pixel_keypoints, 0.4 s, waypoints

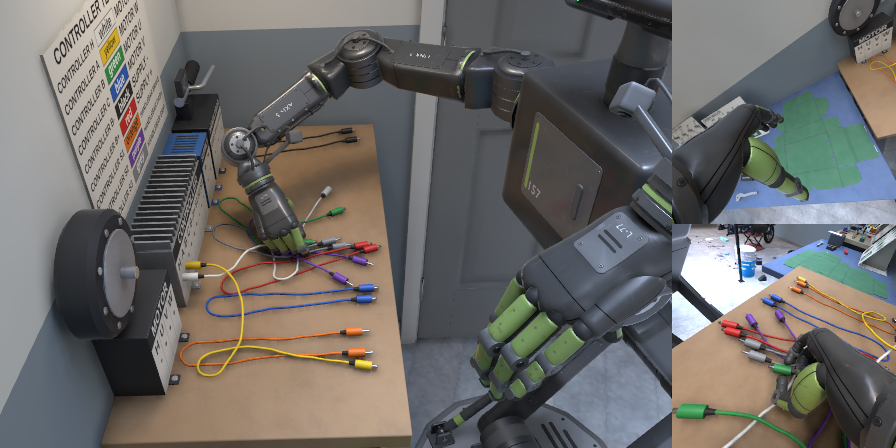R -59 39 1187, 43 64 63, 22 61 -76, 8, tips 17 31 106, 18 64 107, 7 43 74, -10 40 66, -21 39 60. L 177 101 510, 2 78 63, 96 -18 19, 96, tips 15 12 123, 21 -106 124, 4 -106 125, -13 -107 122, -28 -104 102. Base. Camera 1634, -2 -78 -63

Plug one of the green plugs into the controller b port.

R438469503467524501470535505t500502500i500497500m500500500r500500499l500500500 L744515500t500500500 B500500500
